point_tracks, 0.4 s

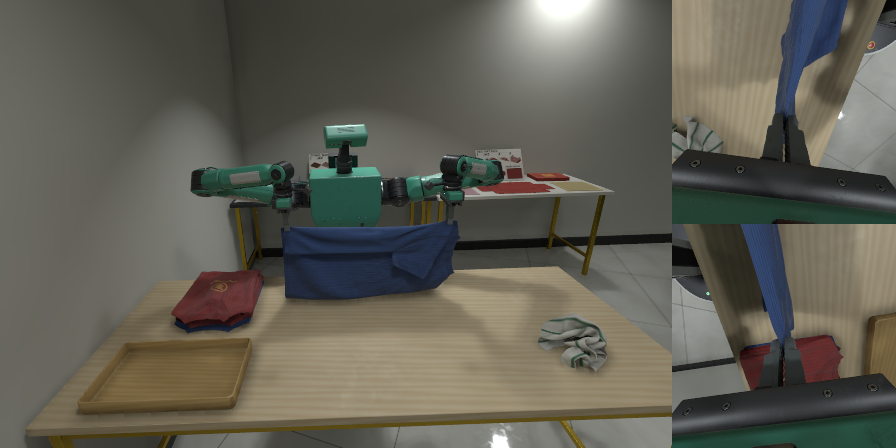R -183 13 1332, 4 94 35, 2 35 -94, 4. L 424 -13 1336, 4 94 35, -3 -34 94, 4. Base. Camera 797, -3 -94 -35
0: (283.0, 195.4, 1.290)
1: (286.4, 225.3, 1.343)
2: (285.7, 227.5, 1.321)
10: (450.5, 188.5, 1.295)
11: (447.2, 218.5, 1.347)
12: (449.3, 220.7, 1.325)
base: (0.000, 0.000, 0.000)

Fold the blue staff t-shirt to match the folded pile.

0: (282.4, 207.7, 1.255)
1: (285.8, 238.1, 1.307)
2: (285.2, 240.2, 1.288)
10: (454.2, 200.7, 1.261)
11: (450.7, 231.0, 1.314)
12: (453.0, 233.6, 1.291)
